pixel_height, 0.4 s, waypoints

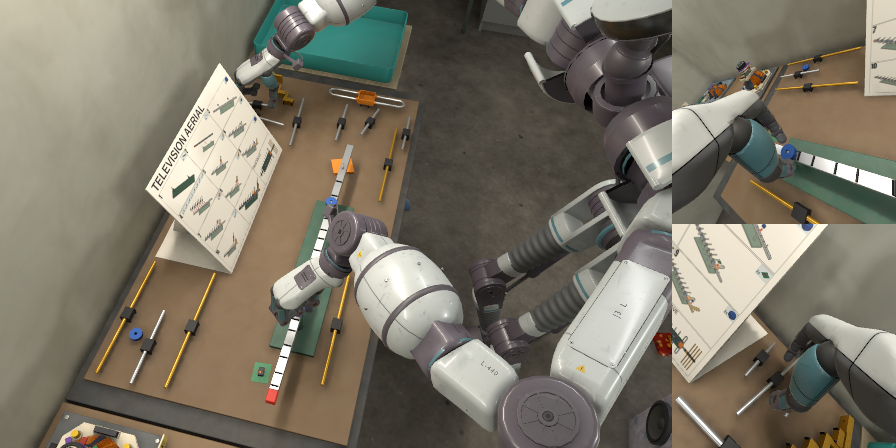R -179 1041 1188, 1 100 0, -99 1 -14, 39, tips 21 17 154, 22 99 155, 9 54 93. L -35 1015 523, 0 100 0, 87 0 49, 19, tips 21 -31 154, 23 -85 155, 9 -54 93. Base. Camera 1119, 4 80 59, 100 -5 0

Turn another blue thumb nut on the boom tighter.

R253106061500499501501i500500500m500500500 L296310105500500500497t502497499i500500500m500500500 B500500500
